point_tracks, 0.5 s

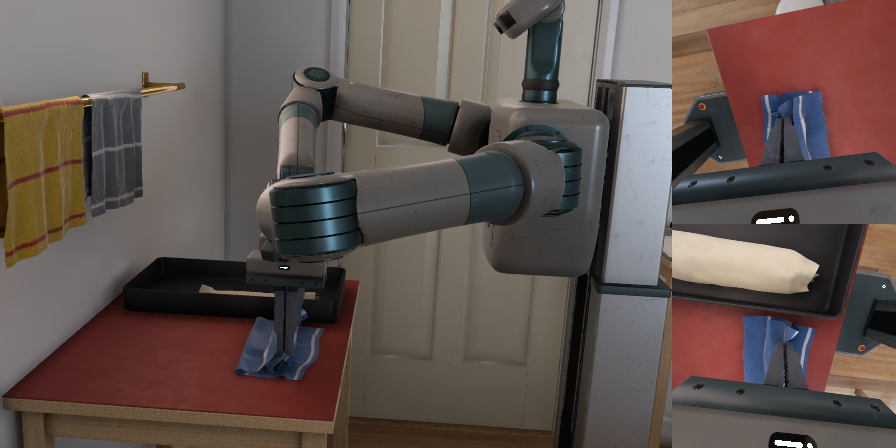R -81 180 1439, -4 97 23, 99 6 -10, 3. L -87 214 1292, -4 97 23, -99 -6 10, 3. Base. Camera 539, 3 -97 -23
0: (294.0, 257.1, 1.411)
1: (286.3, 317.1, 1.440)
2: (298.4, 318.0, 1.437)
10: (285.7, 280.7, 1.265)
11: (277.7, 347.1, 1.293)
12: (290.9, 348.1, 1.291)
base: (0.000, 0.000, 0.000)

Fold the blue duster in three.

0: (290.0, 243.6, 1.406)
1: (282.0, 304.1, 1.435)
2: (294.9, 305.1, 1.432)
10: (280.6, 265.4, 1.260)
11: (273.5, 332.5, 1.289)
12: (285.1, 333.3, 1.287)
